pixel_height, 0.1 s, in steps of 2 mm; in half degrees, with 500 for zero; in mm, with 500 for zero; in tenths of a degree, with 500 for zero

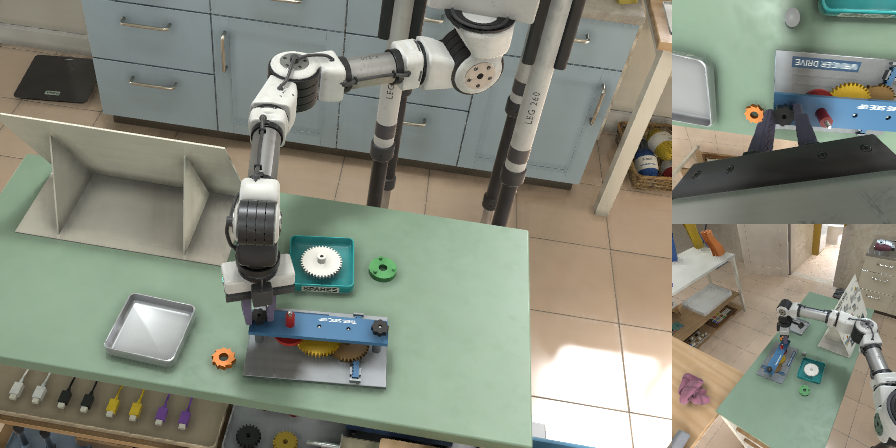R -68 1066 811, 0 100 0, 97 0 24, 26. Base. Camera 2008, 4 72 69, 100 -6 0

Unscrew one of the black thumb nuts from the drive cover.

R258314470501439500474 B500500500
